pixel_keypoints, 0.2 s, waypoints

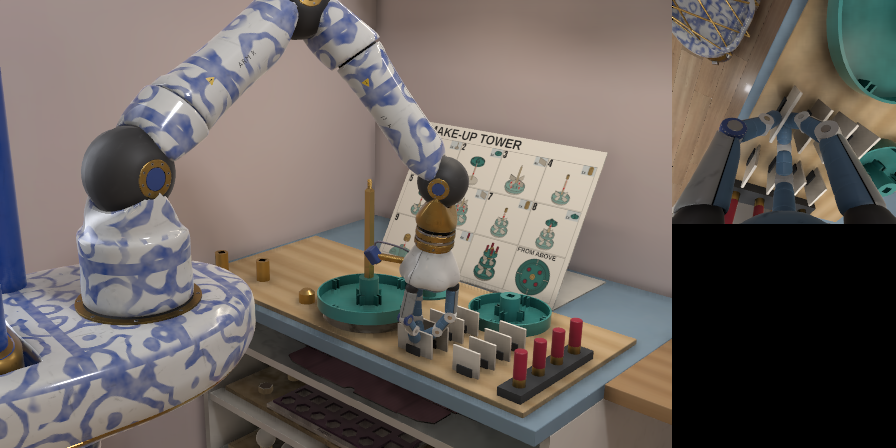R 133 168 1357, -9 91 40, 71 -22 67, 3, tips 0 -12 147, 6 4 147, -7 5 146. Camera 626, 0 -95 -31

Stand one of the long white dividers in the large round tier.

R593556500575665495592652505t500527483i473483475m529483475
